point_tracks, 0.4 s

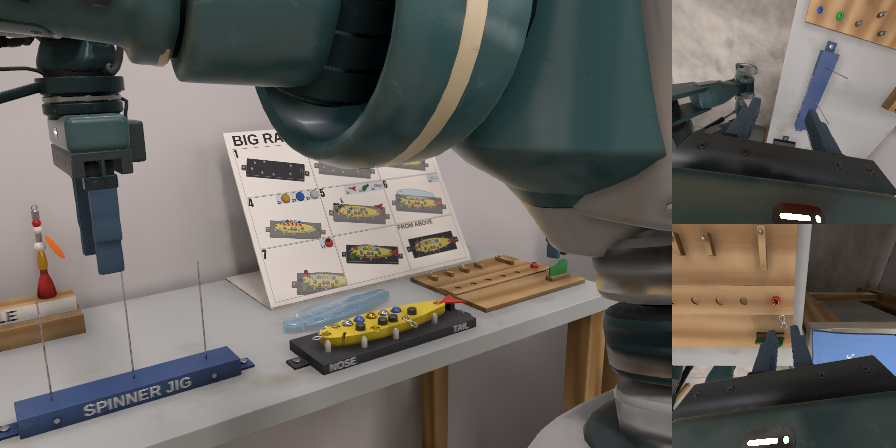R 380 43 1027, 3 97 23, 71 -19 68, 19. L -212 23 539, 3 97 23, -53 -18 83, 63. Base. Camera 341, -3 -97 -23
0: (560.2, 178.8, 0.999)
1: (551.3, 250.5, 1.014)
2: (561.6, 245.6, 1.040)
10: (83.4, 113.6, 0.512)
11: (91.5, 239.3, 0.574)
12: (110.3, 259.3, 0.505)
base: (0.000, 0.000, 0.000)

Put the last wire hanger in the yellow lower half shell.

0: (559.1, 196.0, 1.006)
1: (550.2, 267.0, 1.020)
2: (560.4, 261.7, 1.047)
10: (83.8, 113.4, 0.512)
11: (91.9, 239.1, 0.574)
12: (110.7, 259.1, 0.505)
